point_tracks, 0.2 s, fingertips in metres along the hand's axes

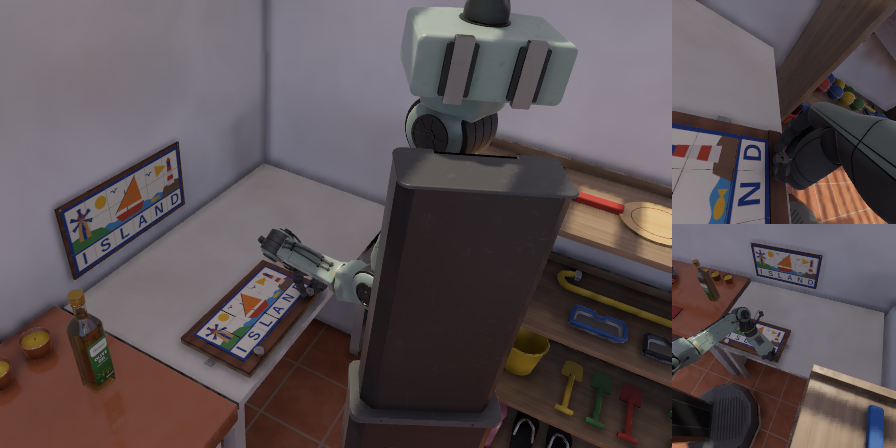R -77 191 1593, -8 80 60, 81 -29 50, 16, tips 19 37 149, 30 72 150, 8 73 149, -14 52 67. Base. Camera 1145, 8 -80 -59
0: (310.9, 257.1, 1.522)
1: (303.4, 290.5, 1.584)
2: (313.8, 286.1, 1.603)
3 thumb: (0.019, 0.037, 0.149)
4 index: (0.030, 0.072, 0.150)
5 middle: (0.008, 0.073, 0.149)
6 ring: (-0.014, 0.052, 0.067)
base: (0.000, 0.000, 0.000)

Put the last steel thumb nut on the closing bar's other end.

0: (310.9, 256.6, 1.524)
1: (305.2, 288.4, 1.592)
2: (312.2, 287.7, 1.597)
3 thumb: (0.022, 0.054, 0.144)
4 index: (0.029, 0.064, 0.147)
5 middle: (0.008, 0.066, 0.147)
6 ring: (-0.014, 0.051, 0.067)
